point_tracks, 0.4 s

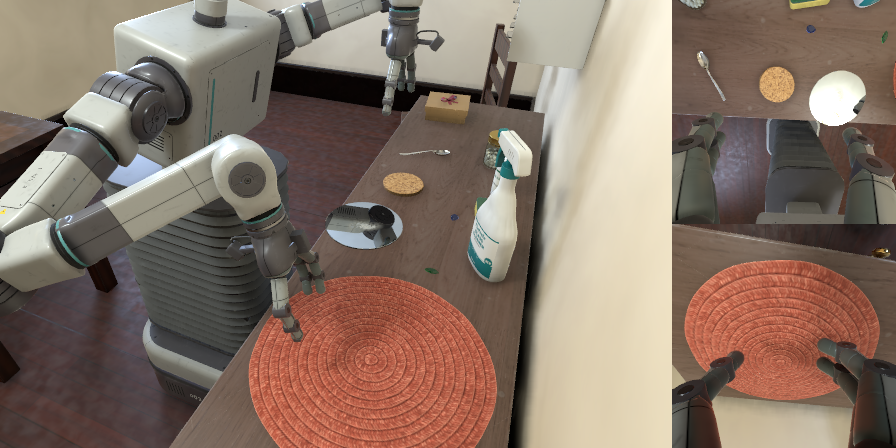R -47 126 690, 31 82 47, 22 -55 81, 80, tips 0 -53 146, 12 44 145, -12 44 145. L 133 -277 968, 0 80 60, -38 55 -74, 126, tips 0 75 145, 12 -74 147, -12 -74 147. Camera 600, 0 -80 -60
0: (275.5, 242.2, 0.633)
1: (295.3, 328.6, 0.649)
2: (312.9, 283.4, 0.730)
3: (0.000, -0.053, 0.146)
4: (0.012, 0.044, 0.145)
5: (-0.012, 0.044, 0.145)
10: (401.2, 36.9, 0.896)
11: (386.2, 107.3, 0.915)
12: (405.3, 84.1, 1.022)
13: (0.000, 0.075, 0.145)
14: (0.012, -0.074, 0.147)
15: (-0.012, -0.074, 0.147)

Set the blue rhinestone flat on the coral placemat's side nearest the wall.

0: (302.3, 233.1, 0.681)
1: (326.8, 305.8, 0.709)
2: (330.1, 278.0, 0.769)
3: (0.000, -0.039, 0.138)
4: (0.012, 0.025, 0.131)
5: (-0.012, 0.025, 0.131)
10: (410.7, 29.2, 0.948)
11: (396.2, 96.0, 0.967)
12: (413.5, 74.8, 1.074)
